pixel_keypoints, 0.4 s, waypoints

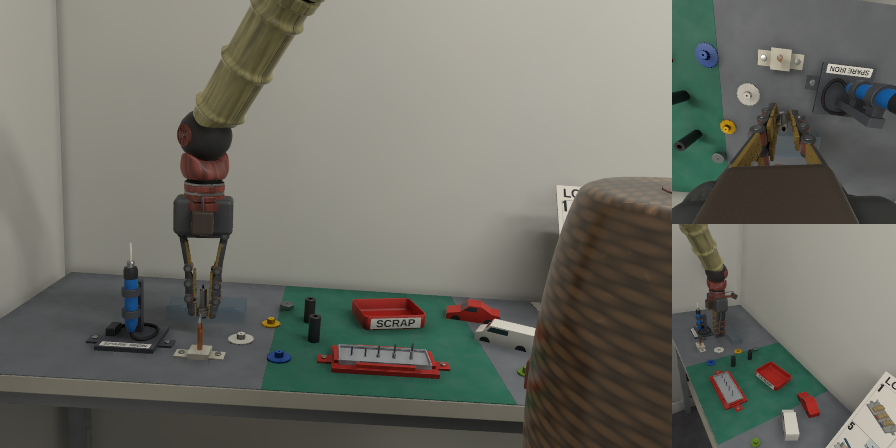R -222 131 933, -6 98 21, -98 -3 -17, 19. Camera 1197, 7 -97 -21

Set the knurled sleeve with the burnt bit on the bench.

R368526503375629502357629504
